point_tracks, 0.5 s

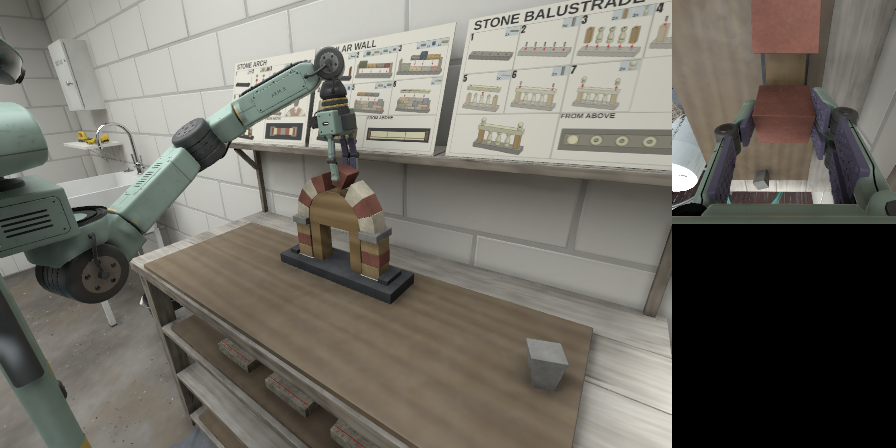R 18 -133 830, 13 94 31, 64 -32 70, 49. Base. Camera 498, -7 -93 -37
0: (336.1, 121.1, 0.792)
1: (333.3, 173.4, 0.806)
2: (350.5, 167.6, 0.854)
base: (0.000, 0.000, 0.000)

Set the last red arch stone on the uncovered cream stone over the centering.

0: (335.8, 121.0, 0.795)
1: (333.9, 172.9, 0.811)
2: (349.6, 167.5, 0.855)
